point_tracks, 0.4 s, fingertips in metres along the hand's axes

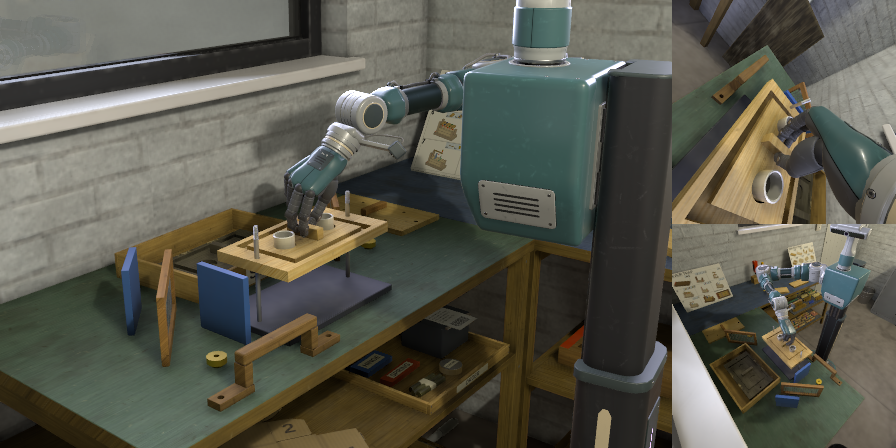R -52 4 1459, -23 87 44, -60 23 -77, 11, tips 14 34 124, 23 60 126, 6 60 125, -10 43 56, -22 42 51. Base. Camera 1486, -1 -94 -33
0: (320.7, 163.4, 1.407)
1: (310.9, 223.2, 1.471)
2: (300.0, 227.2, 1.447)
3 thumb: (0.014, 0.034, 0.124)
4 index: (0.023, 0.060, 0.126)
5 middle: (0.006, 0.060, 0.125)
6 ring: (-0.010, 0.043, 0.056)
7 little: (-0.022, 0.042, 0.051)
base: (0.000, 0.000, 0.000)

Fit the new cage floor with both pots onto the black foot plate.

0: (320.8, 168.7, 1.410)
1: (309.1, 228.7, 1.470)
2: (302.0, 231.4, 1.454)
3 thumb: (0.016, 0.060, 0.113)
4 index: (0.021, 0.045, 0.120)
5 middle: (0.005, 0.047, 0.119)
